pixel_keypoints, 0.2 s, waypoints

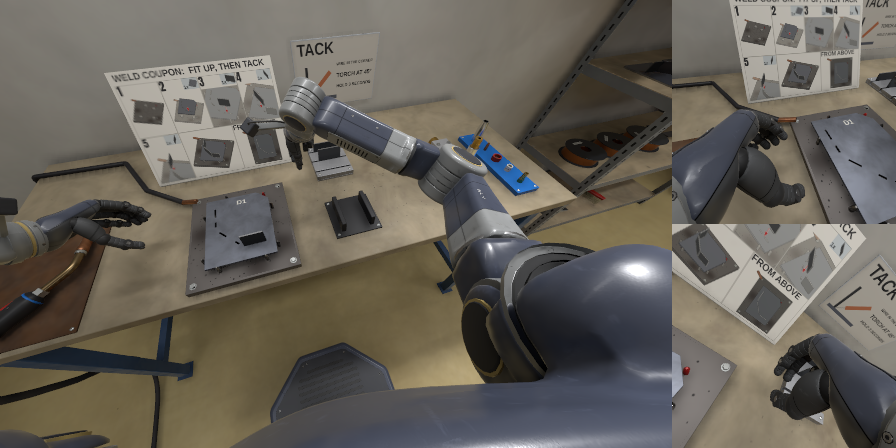R -105 -174 626, 0 57 82, -29 -79 54, 18, tips 15 30 124, 24 63 125, 6 63 125, -10 40 66, -22 39 59. L -423 11 488, 57 30 77, 33 77 -55, 64, tips 15 -7 124, 21 -86 126, 4 -86 125, -12 -87 122, -27 -89 109. Base. Camera 509, 0 -58 -81

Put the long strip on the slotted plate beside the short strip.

R465328550471394546469385538t500500500i500500500m500500500l500500500 L220477500301528504307487496t501500500i500500500m500501500r499500499l500501500 B500500500
